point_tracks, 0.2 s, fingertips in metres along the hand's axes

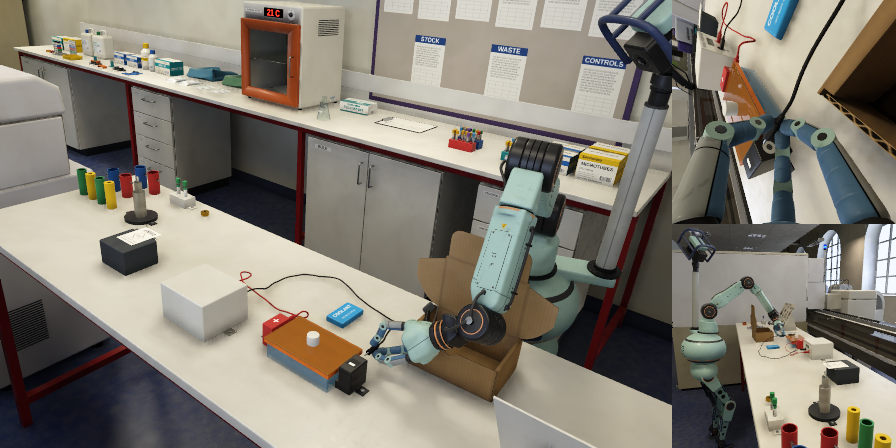R 96 281 1208, -74 34 59, 40 91 -3, 5, tips 0 -21 145, 4 1 146, -6 1 147. Base. Camera 1697, 5 -91 -41
0: (424.0, 338.7, 1.138)
1: (376.4, 345.4, 1.208)
2: (381.0, 355.7, 1.208)
3 thumb: (0.000, -0.021, 0.145)
4 index: (0.004, 0.001, 0.146)
5 middle: (-0.006, 0.001, 0.147)
base: (0.000, 0.000, 0.000)

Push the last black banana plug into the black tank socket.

0: (423.3, 344.8, 1.145)
1: (374.7, 348.0, 1.216)
2: (382.0, 364.5, 1.215)
3 thumb: (0.000, -0.002, 0.136)
4 index: (-0.023, -0.013, 0.125)
5 middle: (0.022, -0.013, 0.124)
